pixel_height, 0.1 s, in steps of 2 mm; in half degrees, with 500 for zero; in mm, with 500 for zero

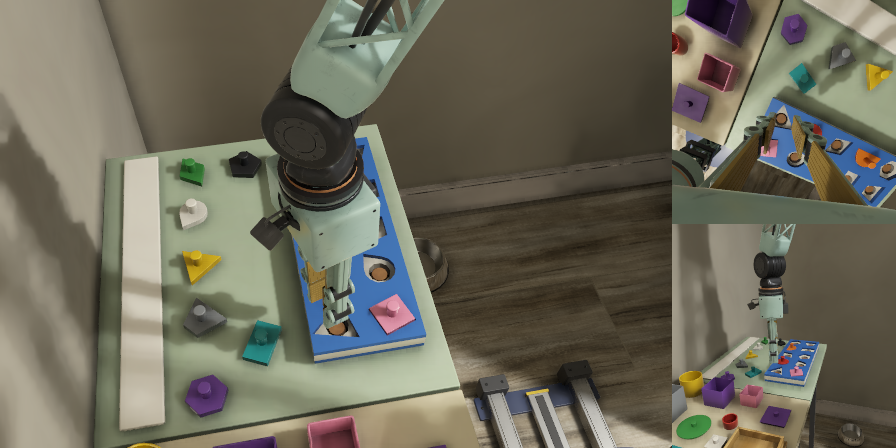R -13 762 472, 1 100 0, -47 1 88, 34. Camera 1644, 0 79 62, 100 0 0

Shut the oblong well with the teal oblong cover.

R289307437500500502500
